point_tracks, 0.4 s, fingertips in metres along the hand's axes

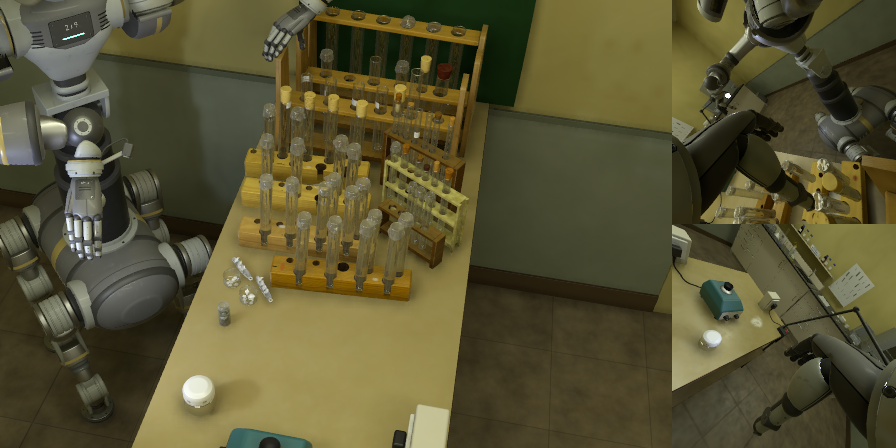R -441 23 1629, -7 76 64, 14 64 -75, 81, tips 13 -11 103, 17 88 104, 3 89 105, -11 90 102, -23 87 86. L -119 -402 2035, -14 75 64, 82 -27 50, 81, tips 13 11 103, 17 -89 104, 4 -90 105, -10 -91 102, -23 -86 87. Camera 1501, 3 -71 -70
0: (88.8, 184.0, 1.552)
1: (97.8, 218.0, 1.667)
2: (94.3, 253.7, 1.591)
3 thumb: (0.013, -0.011, 0.103)
4 index: (0.017, 0.088, 0.104)
5 middle: (0.003, 0.089, 0.105)
6 ring: (-0.011, 0.090, 0.102)
7 little: (-0.023, 0.087, 0.086)
10: (289.3, 1.1, 1.958)
11: (301.8, 45.0, 2.060)
12: (264.8, 52.5, 2.009)
13 thumb: (0.013, 0.011, 0.103)
14 index: (0.017, -0.089, 0.104)
15 middle: (0.004, -0.090, 0.105)
16 ring: (-0.010, -0.091, 0.102)
17 little: (-0.023, -0.086, 0.087)

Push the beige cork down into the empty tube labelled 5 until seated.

done
